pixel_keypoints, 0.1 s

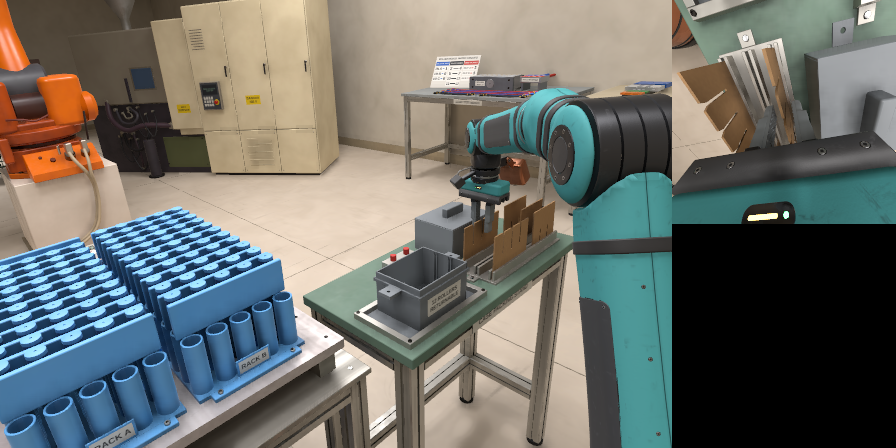R 364 4 1135, 8 92 38, -65 -24 72, 24. Camera 536, -8 -92 -38

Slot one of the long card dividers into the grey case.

R646432500648502508640499493
